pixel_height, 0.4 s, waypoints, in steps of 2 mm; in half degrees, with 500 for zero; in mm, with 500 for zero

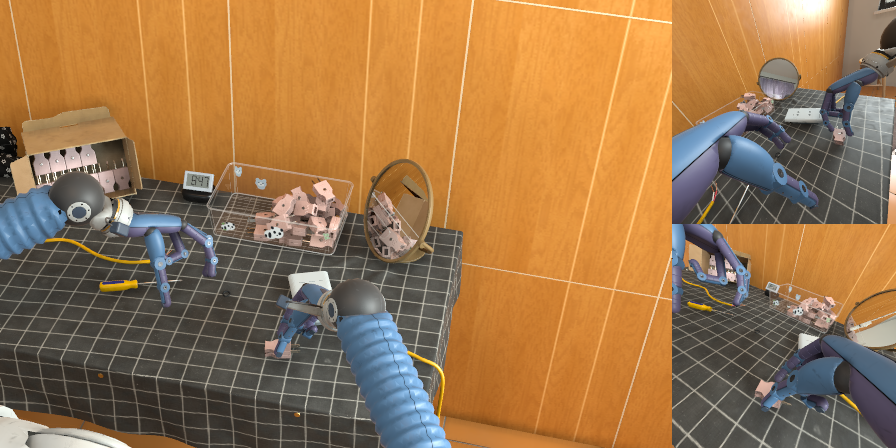R -50 1294 1264, -50 87 2, 4 0 100, 13, tips 15 19 145, 15 61 142, 6 33 83, -8 23 71. L -212 1228 1324, 41 85 -34, -71 6 -70, 78, tips 15 6 145, 23 -87 142, 6 -86 142, -9 -32 70. Camera 1936, 2 64 77, 100 -3 0

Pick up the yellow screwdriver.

R281338321500500500504t496497500i500500500m501502498r500501499 L176276355510533508474t500489498i500517500m500518500r500500500
